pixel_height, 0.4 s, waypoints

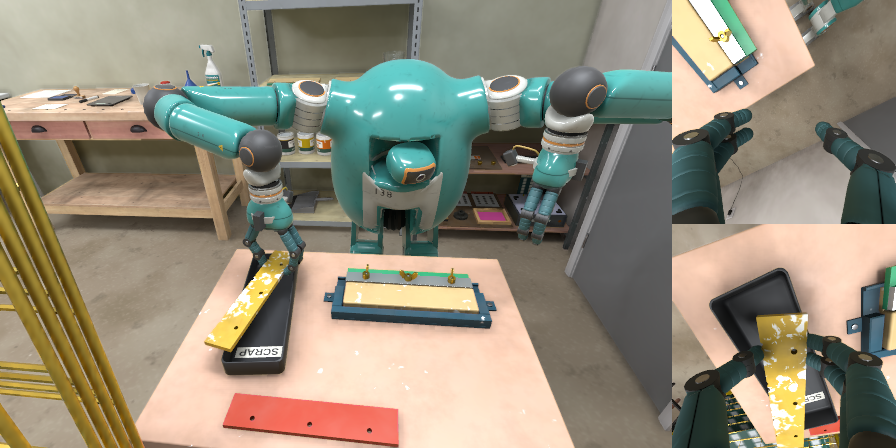R -140 456 583, -1 100 -4, 95 0 -33, 42, tips 0 -29 145, 12 30 146, -12 30 147. L 357 373 566, 1 100 0, 65 -1 76, 70, tips 0 44 145, 12 -43 147, -12 -43 146. Base. Camera 525, -2 53 85, 100 4 0

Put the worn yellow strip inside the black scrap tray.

R269257070499463501485t500529489i500476493m500475492 L537223152500500500501t500500500i500500500m500500500 B500500500
